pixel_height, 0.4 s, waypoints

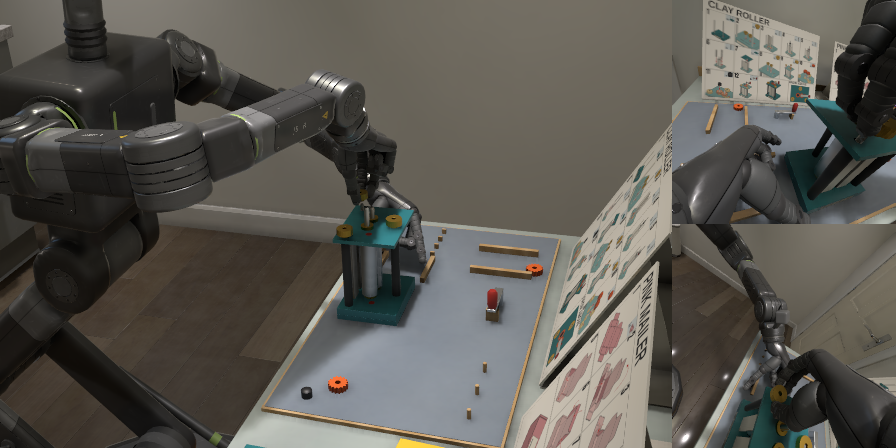R 5 636 1377, 0 100 -1, 45 1 89, 17, tips 16 30 124, 24 64 125, 6 60 125, -10 43 56, -22 42 51. L 48 767 1404, -24 64 -73, -95 0 31, 71, tips 16 12 123, 15 -105 124, 6 -43 74, -10 -40 66, -21 -39 60. Base. Camera 821, -3 45 89, 100 6 0

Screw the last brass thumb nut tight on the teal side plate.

R361191186500500500486t501512497i499494498m500495498r500500500l501499500 L389254054500500500501t500500501i501500500m501500501r500500500l500500499 B500500500
